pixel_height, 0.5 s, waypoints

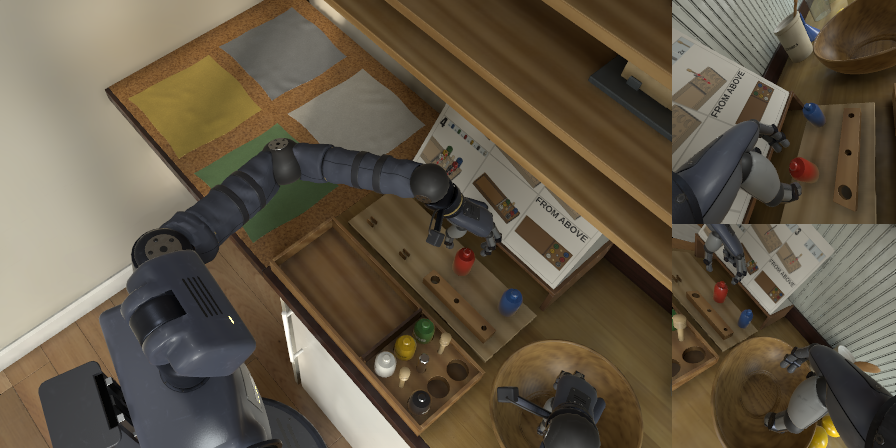R 370 1129 292, 0 100 0, 56 0 83, 69, tips 15 5 124, 24 89 125, 6 89 126, -10 40 66, -21 39 59. L 274 1208 647, 0 100 0, -99 0 12, 55, tips 15 -12 125, 24 -82 126, 6 -82 125, -10 -40 66, -22 -40 59. Base. Camera 1332, 0 87 50, 100 0 0

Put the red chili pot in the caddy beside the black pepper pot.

R551407203500500499501t500500500i500499500m500500500r500500499l500500500 L468246114500500500501t500500500i500500500m500501500l500500500
